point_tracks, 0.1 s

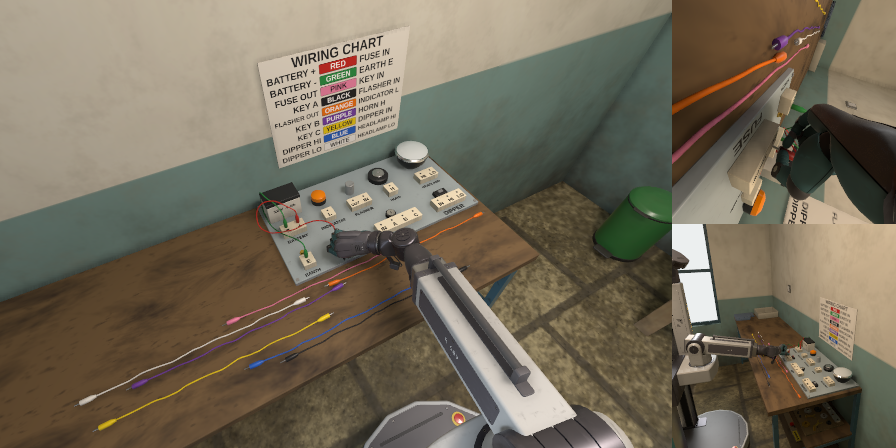R 3 41 998, -40 -33 85, -89 37 -28, 0, tips 18 38 104, 19 57 104, 7 32 70, -7 29 64, -17 31 56. Base. Camera 841, -3 -65 -76
0: (354.2, 253.3, 0.895)
1: (338.9, 235.6, 1.000)
2: (332.9, 238.2, 0.995)
3: (0.018, 0.038, 0.104)
4: (0.019, 0.057, 0.104)
5: (0.007, 0.032, 0.070)
6: (-0.007, 0.029, 0.064)
7: (-0.017, 0.031, 0.056)
base: (0.000, 0.000, 0.000)

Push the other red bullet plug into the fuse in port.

0: (354.1, 253.6, 0.897)
1: (338.8, 235.9, 1.002)
2: (332.9, 238.5, 0.997)
3: (0.020, 0.045, 0.099)
4: (0.020, 0.051, 0.101)
6: (-0.008, 0.029, 0.063)
7: (-0.017, 0.031, 0.057)
